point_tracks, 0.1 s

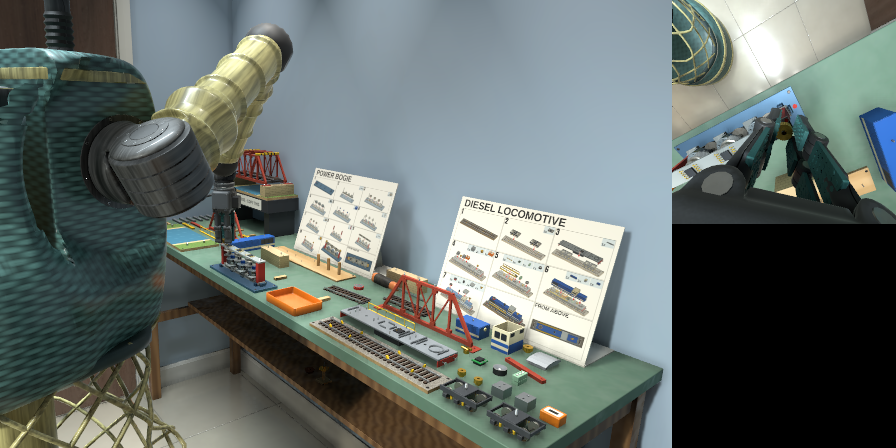R -347 38 1683, -3 97 22, 10 -22 97, 18. Base. Camera 529, 3 -97 -22
0: (223.3, 197.4, 1.656)
1: (222.1, 236.6, 1.664)
2: (225.9, 233.6, 1.701)
base: (0.000, 0.000, 0.000)

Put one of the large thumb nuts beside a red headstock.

0: (223.4, 197.4, 1.656)
1: (220.4, 236.3, 1.668)
2: (227.7, 234.0, 1.698)
